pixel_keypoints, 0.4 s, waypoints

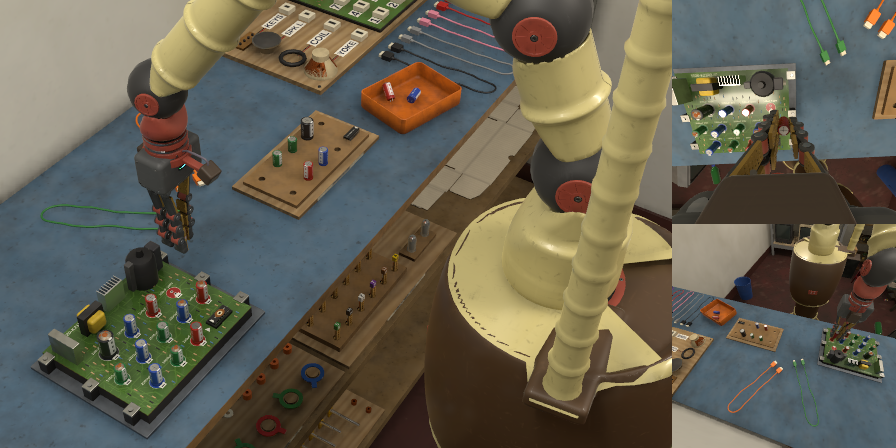R -243 14 1523, 0 72 70, 54 -58 60, 15. Camera 1961, 1 -73 -69

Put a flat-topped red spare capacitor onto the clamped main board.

R324481512329569514337558508
